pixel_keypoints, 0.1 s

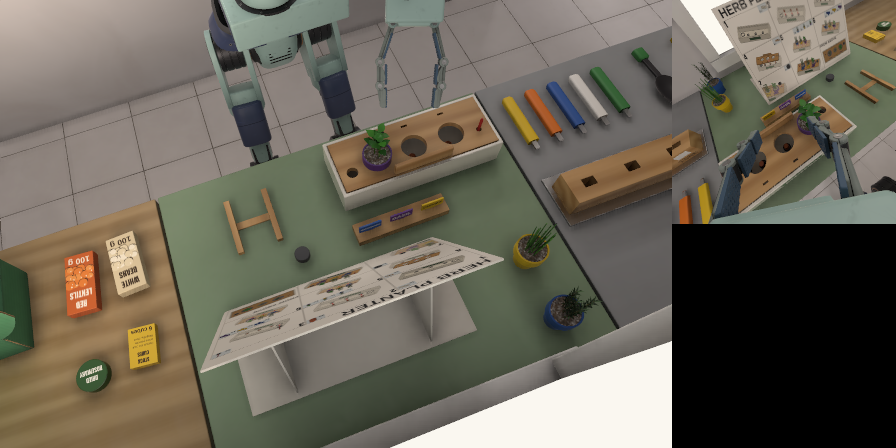R 132 -228 876, 0 94 34, -100 -2 6, 80. Base. Camera 891, -5 -41 -91

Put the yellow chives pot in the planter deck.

R600215479627321481570327477 B500500500
